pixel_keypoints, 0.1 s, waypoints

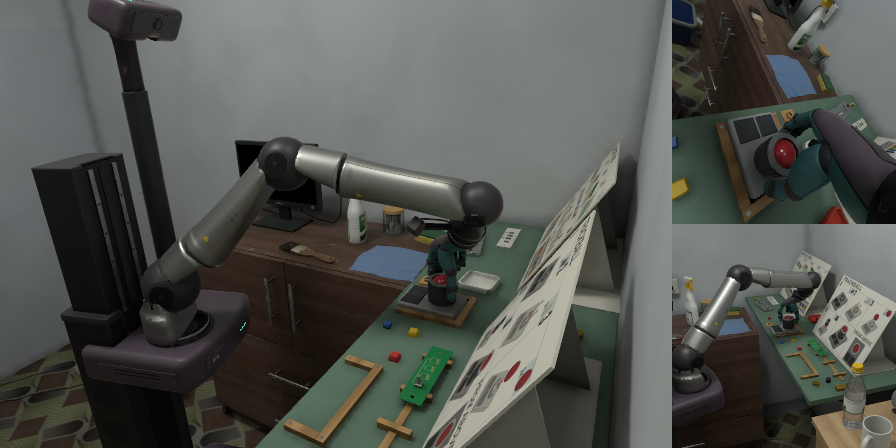R 221 125 922, 6 94 34, -14 -33 93, 67, tips 15 6 125, 23 87 126, 6 87 126, -10 40 66, -22 39 60. Base. Camera 501, -6 -94 -34

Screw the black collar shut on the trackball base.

R607508500612603504599576497t500500500i500500500m500500500r500500499l500500500 B500500500
